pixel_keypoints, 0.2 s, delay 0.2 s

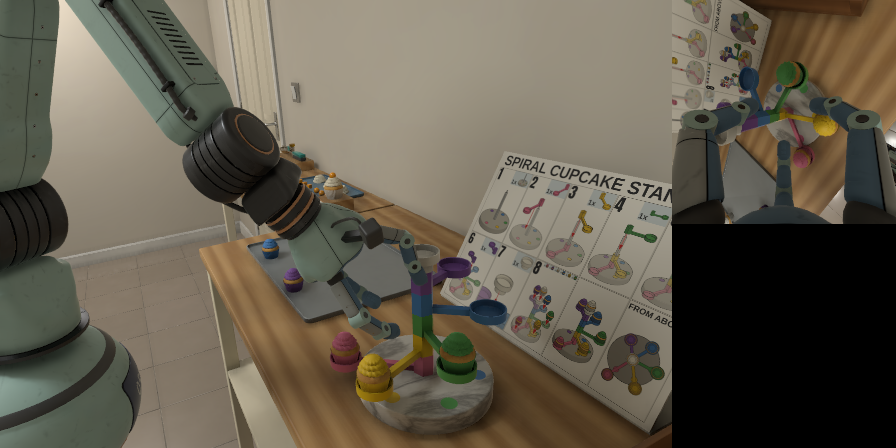R 67 91 576, 69 64 34, -70 71 7, 66, tips 0 -41 147, 36 20 147, -35 20 146. Base. Camera 1344, -8 -94 -33

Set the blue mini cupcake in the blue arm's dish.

R438485620517539648470610617t500499500i500500500m500500500 B500500500
